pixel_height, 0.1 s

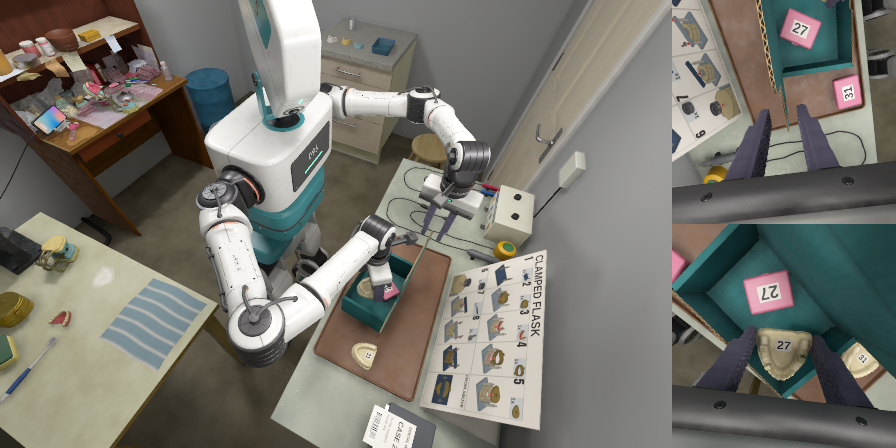R 132 760 374, 12 99 2, 14 0 -99, 68. L 281 644 476, 0 100 0, -85 0 53, 32. Base. Camera 881, 2 79 61, 100 -3 0

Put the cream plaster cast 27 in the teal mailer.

R376285121500500500496 L434231236500499500500 B495500495
